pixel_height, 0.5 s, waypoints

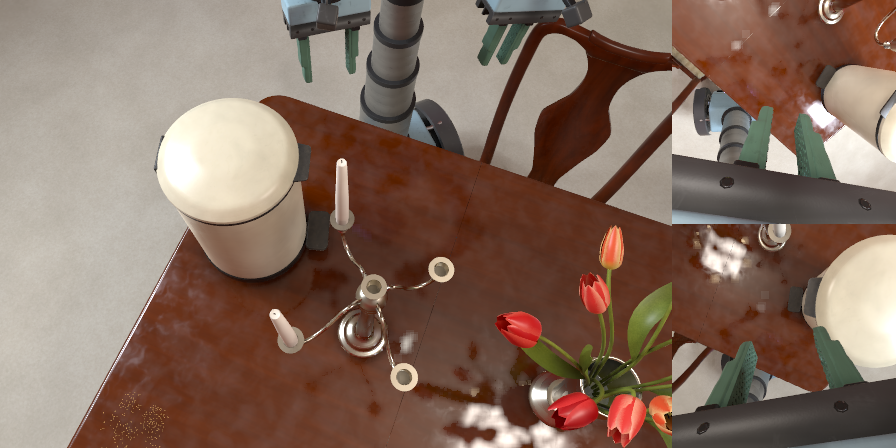R -10 648 519, 3 96 -26, -96 -4 -28, 55. L 241 658 552, -16 97 -18, -95 -20 -24, 23. Camera 1190, 0 92 38, 100 0 0

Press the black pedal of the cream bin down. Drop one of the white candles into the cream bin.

R334100545463516494500 L427096446473520522477
